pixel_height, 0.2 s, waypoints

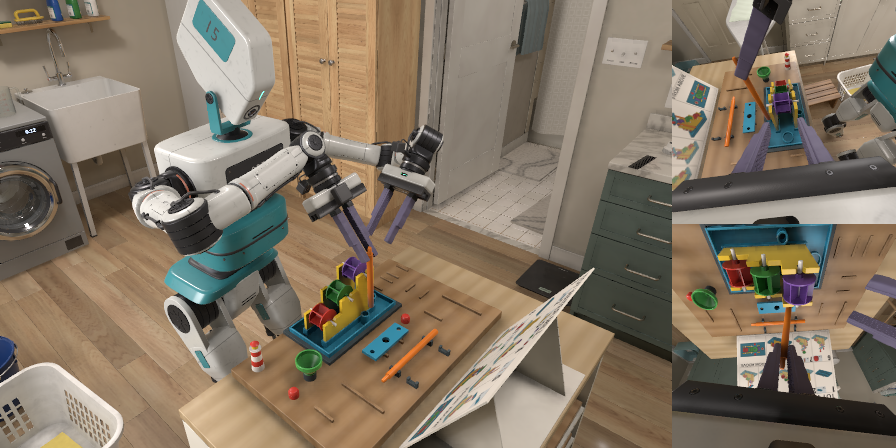R 49 591 873, 47 80 -38, 77 -16 62, 13. L 87 624 1008, -48 71 -51, -73 -1 68, 48. Camera 832, -2 51 86, 100 3 0

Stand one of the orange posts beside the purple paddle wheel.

R363247247485490501488 L379233209500498500500
